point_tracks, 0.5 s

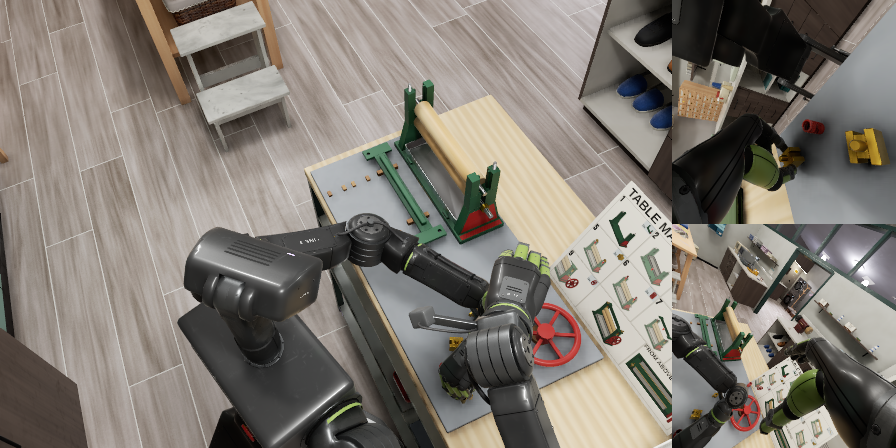R 252 101 914, 22 25 94, 31 -93 18, 96, tips 15 -12 123, 21 106 124, 4 106 125, -13 107 122, -28 104 102. L 267 351 1273, 27 78 56, 89 -42 17, 10, tips 15 -28 124, 15 -62 125, 7 -44 63, -10 -41 57, -22 -41 51. Base. Camera 1310, -11 -56 -82
0: (505.5, 276.8, 0.801)
1: (492.1, 327.5, 0.903)
2: (512.2, 253.9, 0.924)
3: (0.015, -0.012, 0.123)
4: (0.021, 0.106, 0.124)
5: (0.004, 0.106, 0.125)
6: (-0.013, 0.107, 0.122)
7: (-0.028, 0.104, 0.102)
10: (453.0, 352.2, 1.206)
11: (468.3, 386.9, 1.276)
12: (456.1, 393.6, 1.271)
13: (0.015, -0.028, 0.124)
14: (0.015, -0.062, 0.125)
15: (0.007, -0.044, 0.063)
16: (-0.010, -0.041, 0.057)
17: (-0.022, -0.041, 0.051)
base: (0.000, 0.000, 0.000)

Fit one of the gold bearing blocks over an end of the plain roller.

0: (505.6, 277.1, 0.800)
1: (492.2, 327.7, 0.903)
2: (512.3, 254.1, 0.924)
10: (452.8, 340.6, 1.184)
11: (467.4, 377.0, 1.253)
12: (459.3, 381.9, 1.249)
13: (0.016, -0.042, 0.120)
14: (0.018, -0.048, 0.120)
15: (0.007, -0.045, 0.062)
17: (-0.021, -0.041, 0.051)
